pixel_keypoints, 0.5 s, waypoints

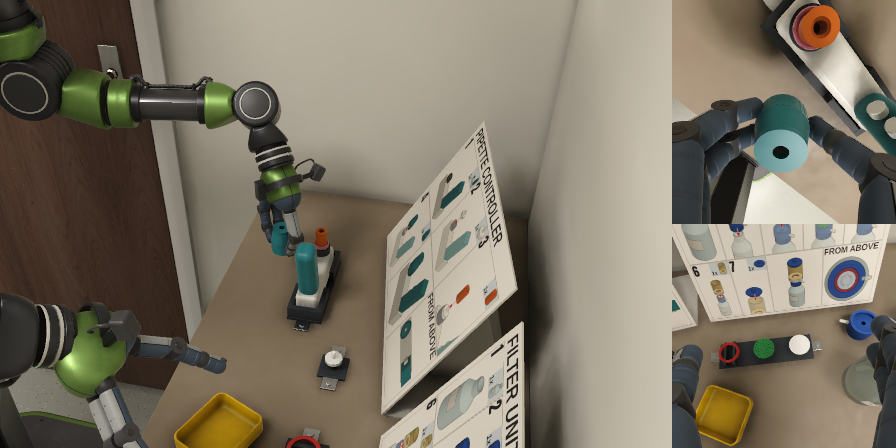R -153 197 702, 73 63 25, -25 59 -77, 126, tips 0 -75 146, 12 74 147, -12 74 147. L -91 28 1184, 0 79 61, 50 53 -69, 31, tips 0 25 144, 12 -24 146, -12 -23 146. Base. Camera 828, 1 -80 -60

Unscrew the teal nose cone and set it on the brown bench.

R254682500i500500500m500500500 L432492511436585513436564507t500484494i500514496m500514495 B500500500
